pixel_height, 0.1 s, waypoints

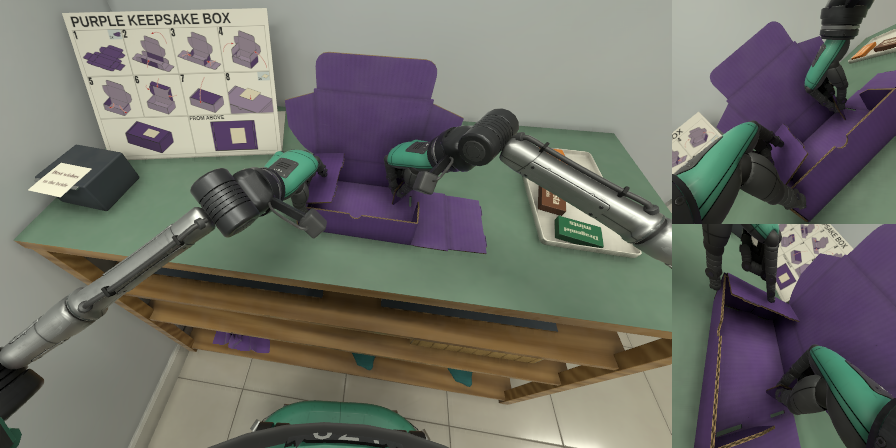R 124 426 412, 2 99 10, -69 -6 72, 0, tips 13 42 124, 16 53 126, 6 45 62, -10 43 56, -22 42 50. L -43 392 376, 17 92 35, -39 39 -83, 52, tips 16 0 126, 14 -92 127, 7 -43 68, -10 -41 60, -22 -40 55. Base. Head 3 47. Camera 470, 0 79 61, 100 0 0

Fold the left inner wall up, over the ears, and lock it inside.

R396191042500500500500t505529486i507469483m500500500r500500500l501500500 L315192073492506504499t500499500i501500500m500500501r501501501l501500500 B500500500 E501500
